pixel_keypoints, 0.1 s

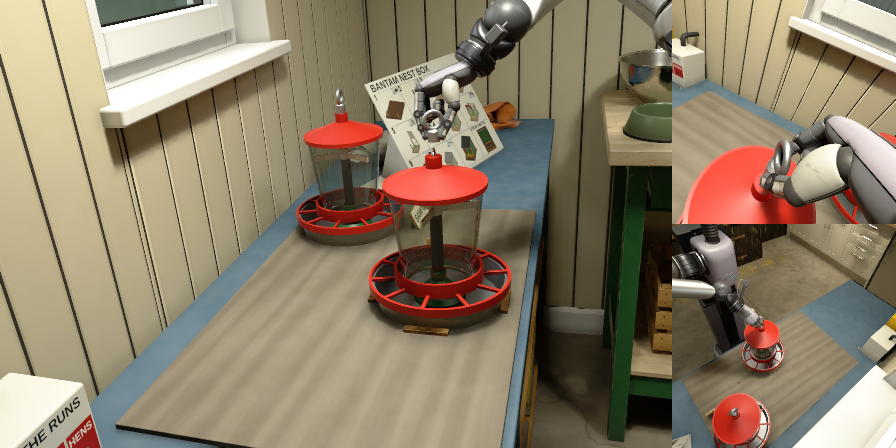R 146 -139 998, -10 99 -7, -93 -6 35, 5, tips 12 25 104, 13 48 105, 5 38 53, -8 36 47. Base. Camera 569, -10 -92 -39

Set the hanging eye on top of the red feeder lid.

R601250500601365501588364499t503521492i504480491r500500500 B500500500
